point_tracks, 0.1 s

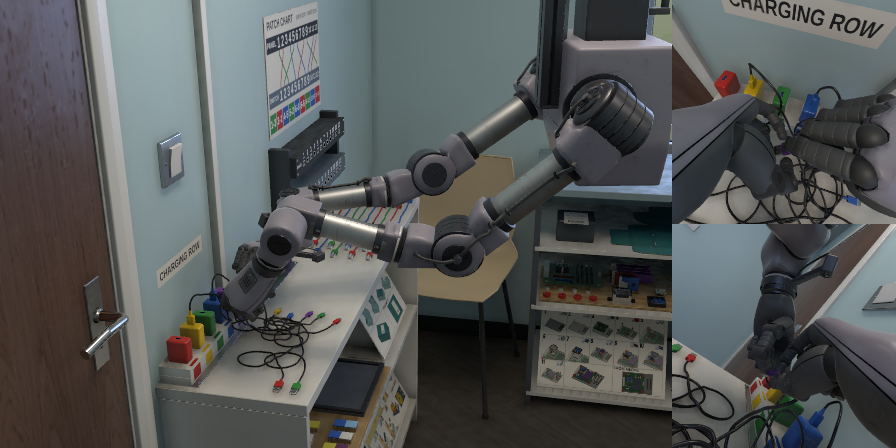R -170 138 1623, -35 86 -38, -25 -48 -84, 0, tips 20 38 125, 21 54 122, 5 34 76, -11 32 67, -26 33 61. L -163 161 1618, 15 53 83, 87 -47 15, 13, tips 15 -27 108, 23 -66 110, 5 -44 71, -11 -40 63, -27 -38 57. Base. Camera 785, -3 -94 -34
0: (272.3, 240.2, 1.668)
1: (251.0, 294.5, 1.631)
2: (247.6, 290.4, 1.615)
3: (0.020, 0.038, 0.125)
4: (0.021, 0.054, 0.122)
5: (0.005, 0.034, 0.076)
6: (-0.011, 0.032, 0.067)
7: (-0.026, 0.033, 0.061)
10: (237.6, 275.2, 1.518)
11: (259.9, 300.3, 1.621)
12: (245.1, 308.4, 1.616)
13: (0.015, -0.027, 0.108)
14: (0.023, -0.066, 0.110)
15: (0.005, -0.044, 0.071)
16: (-0.011, -0.040, 0.063)
17: (-0.027, -0.038, 0.057)
base: (0.000, 0.000, 0.000)

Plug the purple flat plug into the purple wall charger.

0: (272.3, 240.3, 1.668)
1: (251.0, 294.5, 1.631)
2: (247.6, 290.5, 1.615)
3: (0.024, 0.072, 0.107)
4: (0.019, 0.032, 0.109)
5: (0.005, 0.034, 0.077)
6: (-0.010, 0.032, 0.068)
10: (237.7, 275.2, 1.517)
11: (259.8, 300.4, 1.619)
12: (245.3, 308.3, 1.615)
15: (0.005, -0.044, 0.073)
16: (-0.012, -0.040, 0.065)
17: (-0.027, -0.038, 0.058)
